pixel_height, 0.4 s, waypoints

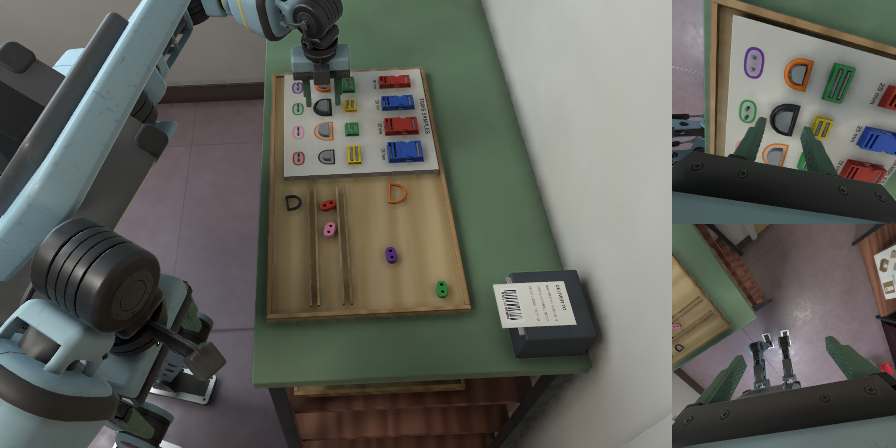R -191 596 226, 0 100 0, -27 0 -96, 110. L -43 851 911, 1 100 0, 100 -1 5, 49. Base. Camera 907, -2 82 57, 100 2 0

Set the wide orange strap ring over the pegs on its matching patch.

R166372311 L342111078500504500500 B500500500
